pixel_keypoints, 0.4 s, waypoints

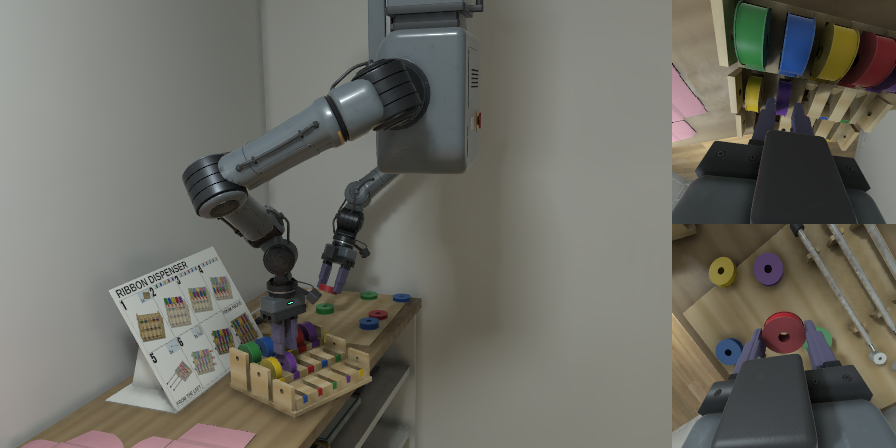R -19 185 1972, -30 95 -12, -69 -13 71, 57. L -115 276 1517, 3 98 20, 71 -16 69, 26. Base. Camera 677, -3 -98 -20

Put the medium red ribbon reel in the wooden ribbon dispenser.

R509553439495609424478601422 L448563551468619564452635564 B500500500
